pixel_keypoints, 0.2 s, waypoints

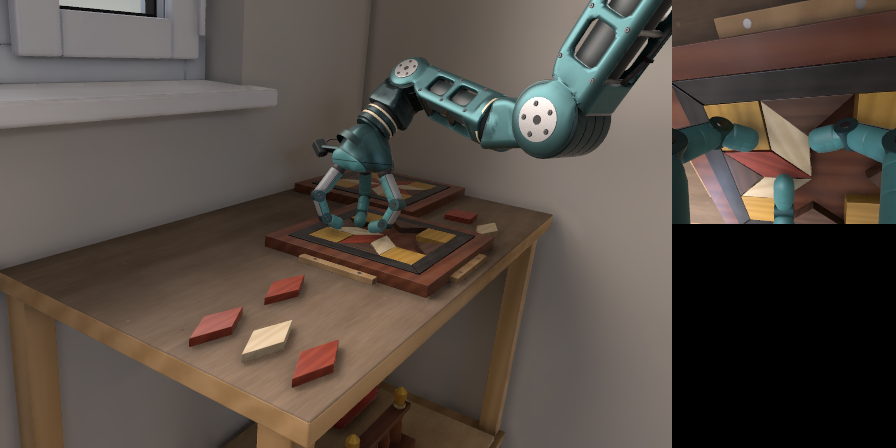R 32 9 913, -10 99 14, 93 4 37, 46, tips 0 -32 137, 27 16 136, -27 15 136. Base. Camera 308, 8 -95 -30

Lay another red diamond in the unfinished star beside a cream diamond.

R528392500499506499540509501t500500500i500500500m499501500 B500500500
